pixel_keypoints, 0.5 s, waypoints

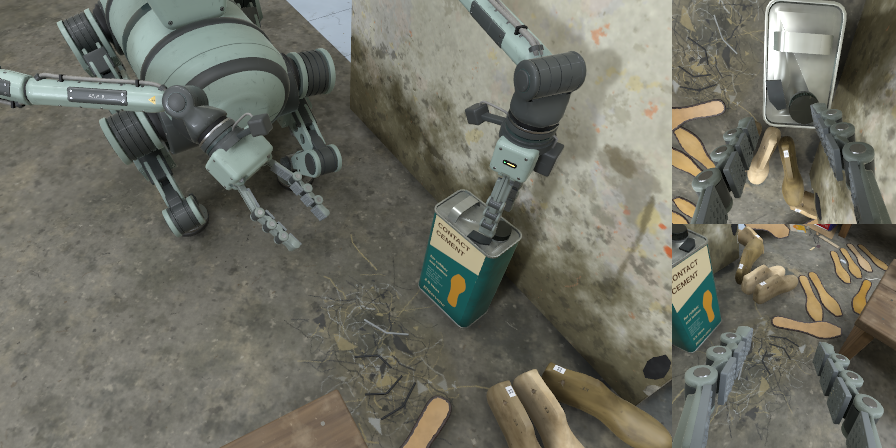R -49 0 759, 68 72 13, -58 64 -51, 60. L 250 -18 777, 1 63 78, 59 -63 51, 52. Camera 915, -1 -63 -78

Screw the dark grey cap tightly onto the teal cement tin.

R411411500482474500450524500 L652389424646456438621507430
